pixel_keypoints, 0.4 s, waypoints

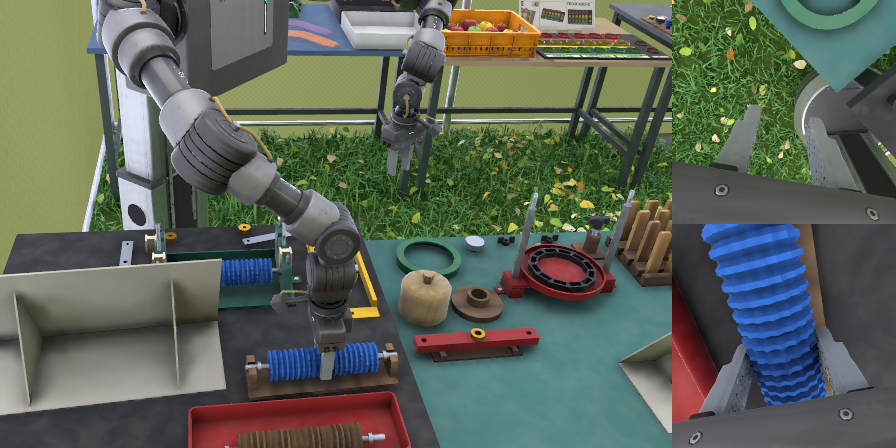R -24 254 1294, -7 84 54, -20 -54 82, 54. L 160 -144 1772, -7 84 54, -74 32 -59, 40. Base. Camera 957, 7 -84 -54

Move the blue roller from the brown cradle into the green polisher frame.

R493593487493687490485653484 L567350500 B500500500
